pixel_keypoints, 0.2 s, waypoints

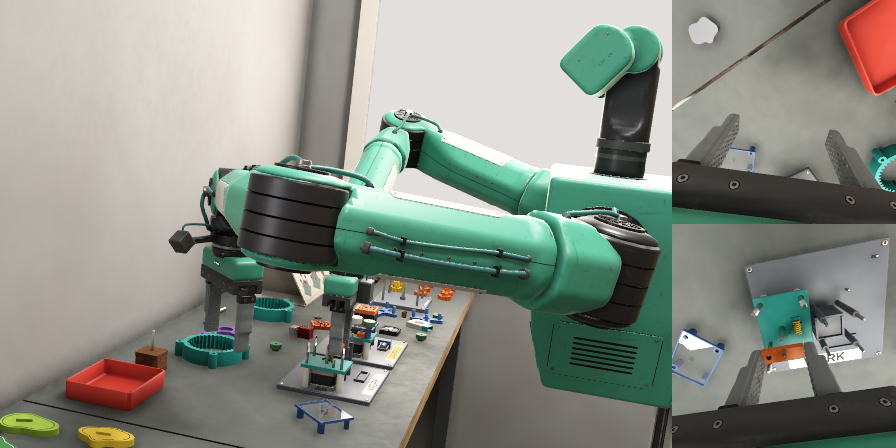R 6 199 1389, -10 98 16, 25 -13 96, 42. L -162 161 1230, -10 98 16, -54 -19 82, 90. Base. Camera 493, 10 -98 -15

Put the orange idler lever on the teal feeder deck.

R510577501498687502506674499 L397543501374645500407678500 B500500500
